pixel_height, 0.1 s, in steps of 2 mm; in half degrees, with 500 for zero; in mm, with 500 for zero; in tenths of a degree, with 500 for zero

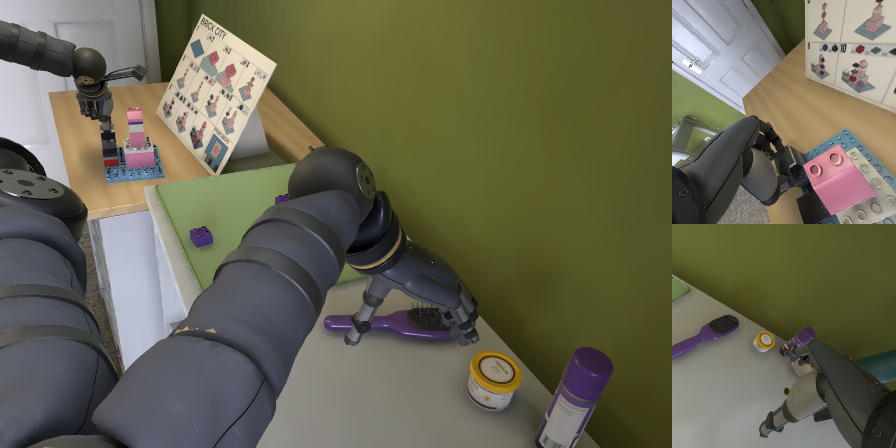R 114 442 463, 0 100 1, 96 0 28, 96, tips 15 -12 123, 21 106 124, 4 106 125, -13 107 122, -28 104 102. L -493 627 1270, 1 100 2, 33 1 -94, 3, tips 17 -34 105, 18 -60 106, 6 -43 74, -10 -40 66, -21 -39 60. Base. Camera 1492, 5 56 83, 100 -9 0

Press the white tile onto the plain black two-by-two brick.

R404325525500500500500 L107130431499500501502t500501501i499498503m500500500r500500500l500500500 B500500500
